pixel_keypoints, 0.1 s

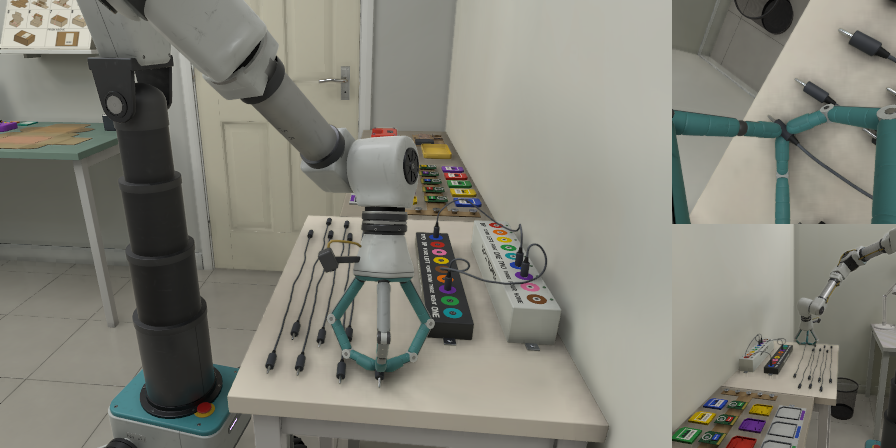R 58 215 625, -3 100 1, 7 -1 100, 8, tips 0 -10 163, 11 4 166, -9 3 166. Base. Camera 426, 0 -93 -38

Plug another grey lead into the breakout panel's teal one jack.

R545584486543725492543717480t500501501i490496495m511496494 B500500500
